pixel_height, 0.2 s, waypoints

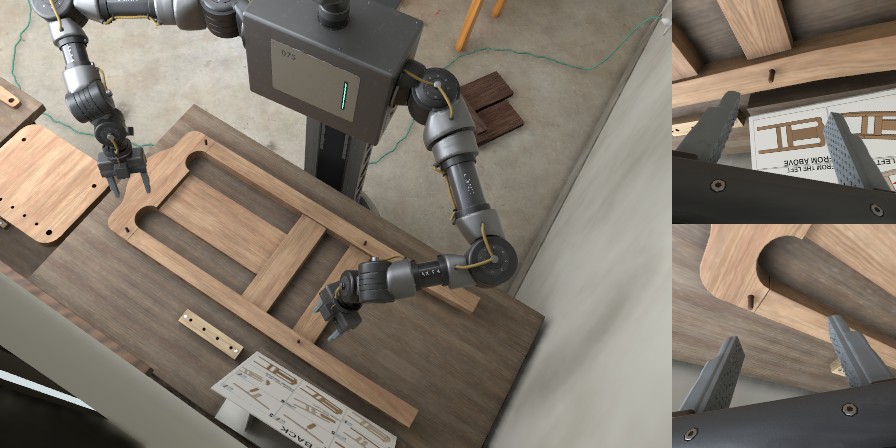R -444 1373 700, 7 94 -34, 98 0 21, 70. L 77 1371 349, -30 94 -16, 46 0 -89, 70. Base. Camera 1551, 7 91 41, 100 -7 0

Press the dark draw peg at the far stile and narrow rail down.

R131189178500500500500 L325322179500500500500 B500500500
